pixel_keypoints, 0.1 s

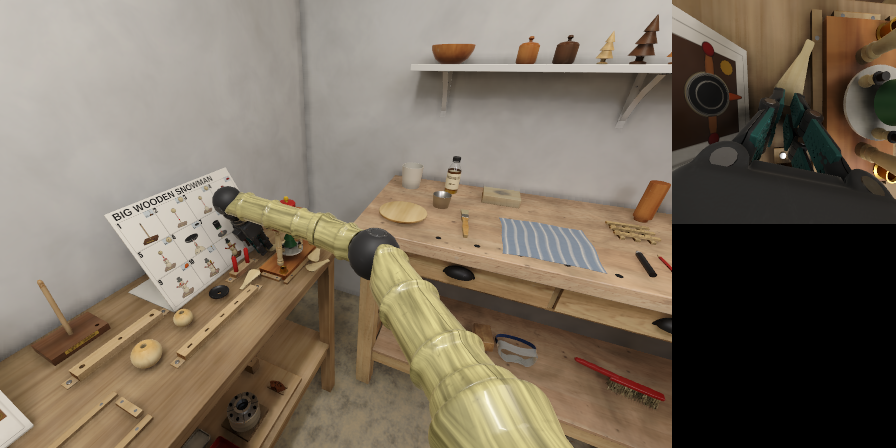R -256 79 1048, 28 64 71, 75 32 -58, 11. Base. Head -31 28. Camera 1415, 0 -88 -48

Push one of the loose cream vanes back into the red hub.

R410502497422532500431537497 B500500500 E500500
